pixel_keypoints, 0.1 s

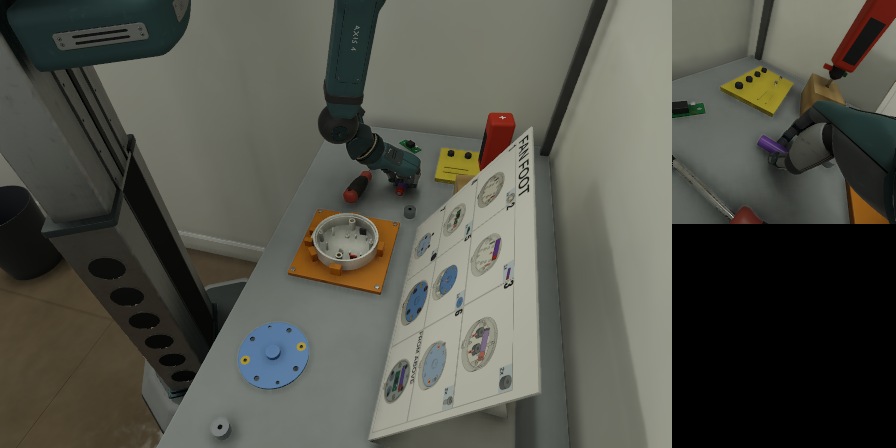R 150 -92 942, 16 43 89, 95 18 -26, 5, tips 17 33 125, 16 61 126, 6 44 68. Base. Camera 632, -5 -70 -71

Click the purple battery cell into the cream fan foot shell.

R569378511562437498570437503t499504499i501495499m500500500 B500500500
